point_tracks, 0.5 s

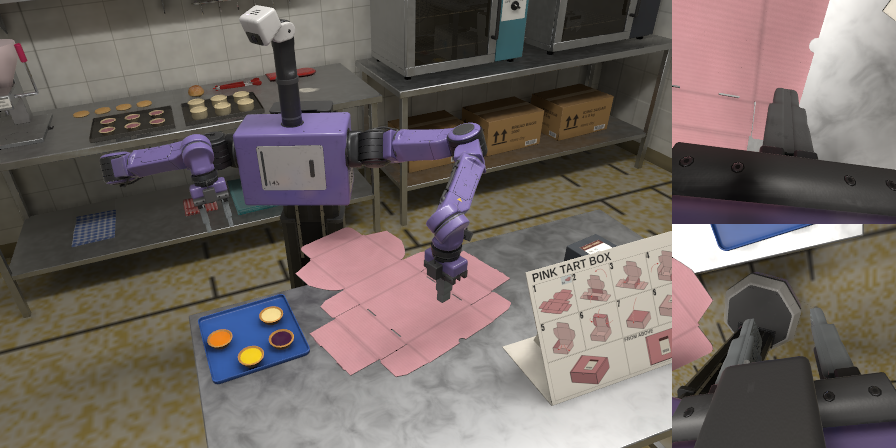R -323 1 1479, 20 91 36, -94 28 -18, 50. L 261 173 1293, 7 84 54, 59 40 -70, 0. Base. Camera 1838, -7 -84 -54
0: (206.0, 182.7, 1.436)
1: (230.8, 219.8, 1.486)
2: (206.0, 226.8, 1.473)
10: (444.9, 254.5, 1.228)
11: (445.7, 296.5, 1.286)
12: (439.7, 292.4, 1.300)
base: (0.000, 0.000, 0.000)

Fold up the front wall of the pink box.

0: (249.6, 203.8, 1.438)
1: (276.0, 238.8, 1.483)
2: (253.2, 249.0, 1.459)
10: (450.5, 264.9, 1.228)
11: (451.1, 306.5, 1.286)
12: (445.1, 302.3, 1.300)
